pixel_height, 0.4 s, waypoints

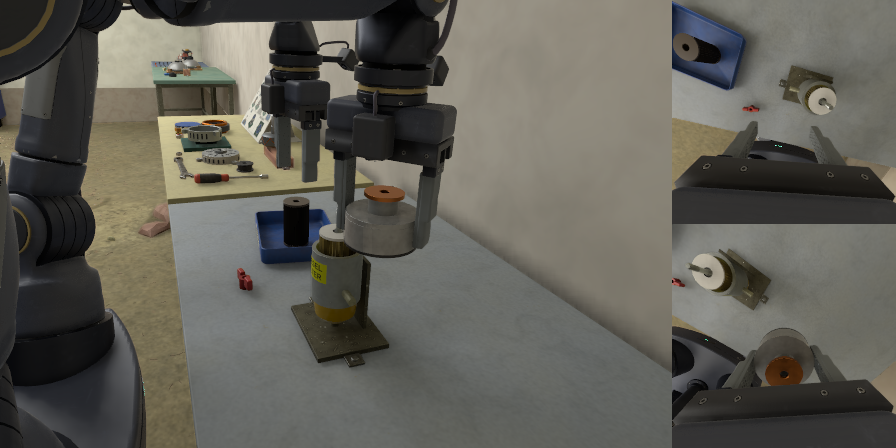R 53 180 430, 1 100 0, 87 0 -49, 73. L -51 184 648, 0 100 -1, 51 -1 -86, 74. Base. Camera 429, 1 39 92, 100 -4 0

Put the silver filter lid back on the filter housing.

R354190250500500500489 L248194177500500500500 B500500500
